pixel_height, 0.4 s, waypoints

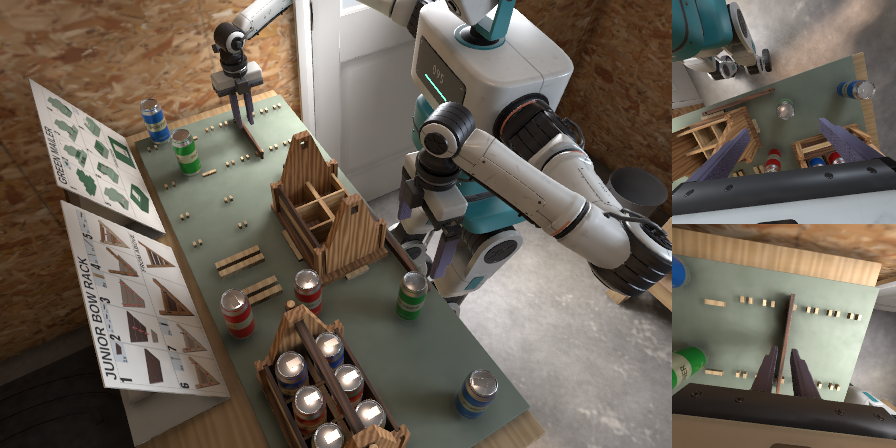R -263 892 1096, 0 100 0, 87 0 49, 24. L 154 691 513, 0 100 0, 32 0 -95, 128. Base. Camera 967, 0 78 62, 100 0 0

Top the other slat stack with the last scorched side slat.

R246132033500500500500 L419240276 B500500500
